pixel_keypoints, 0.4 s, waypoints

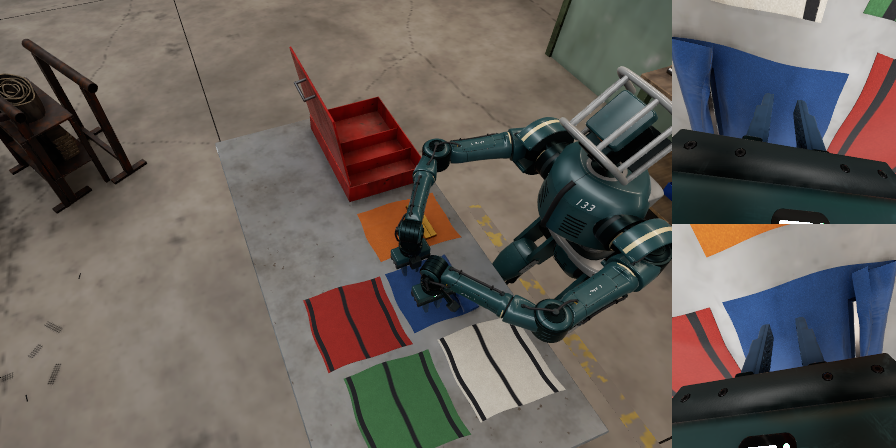R 234 145 1503, 11 59 80, 93 -34 11, 28. L 284 244 1419, 12 59 80, -94 33 -11, 26. Base. Camera 1319, -3 -62 -78

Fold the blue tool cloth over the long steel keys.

R563543498553578496566571498 L584599498572632496586625498 B500500500
